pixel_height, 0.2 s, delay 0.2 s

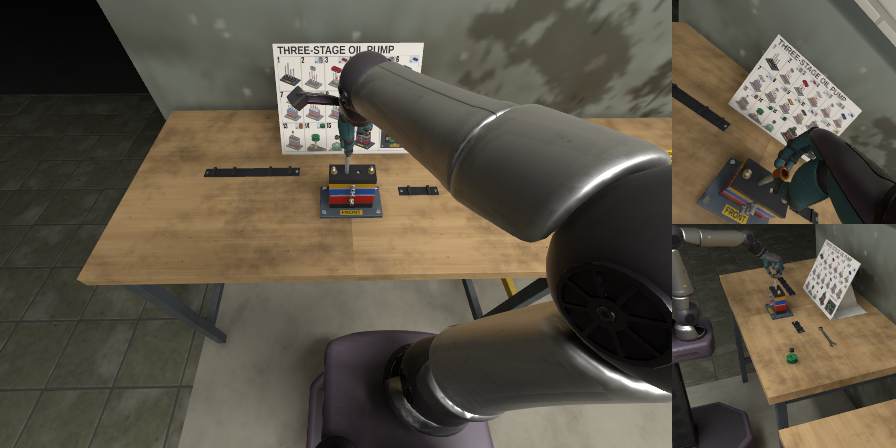R 26 397 490, 0 100 3, -2 -3 100, 12, tips 14 33 124, 24 58 125, 6 61 125, -10 43 56, -22 42 51. Camera 593, 0 82 57, 100 0 0

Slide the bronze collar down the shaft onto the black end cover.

R346147193499499500488t500506498i500497499m500496499r500500500l500500500
